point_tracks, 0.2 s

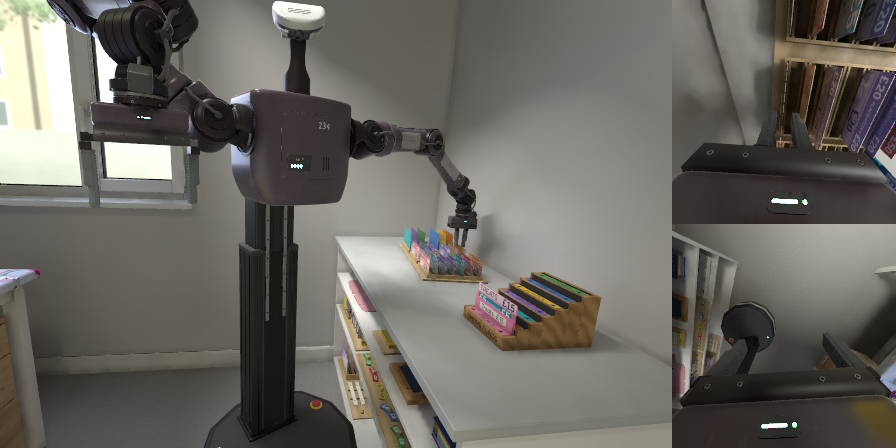R -270 -39 471, -5 98 19, -81 8 -58, 110. L 539 88 1436, -5 98 19, -100 -5 1, 20. Base. Camera 1198, 4 -98 -19
0: (140.3, 107.5, 0.448)
1: (194.2, 194.4, 0.508)
2: (89.5, 196.9, 0.433)
10: (461.9, 216.1, 1.413)
11: (454.0, 242.9, 1.437)
12: (463.2, 243.4, 1.436)
base: (0.000, 0.000, 0.000)

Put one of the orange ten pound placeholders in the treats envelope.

0: (140.2, 107.6, 0.447)
1: (194.1, 194.4, 0.508)
2: (89.3, 196.9, 0.433)
10: (462.0, 216.1, 1.413)
11: (456.4, 243.1, 1.436)
12: (461.0, 243.3, 1.436)
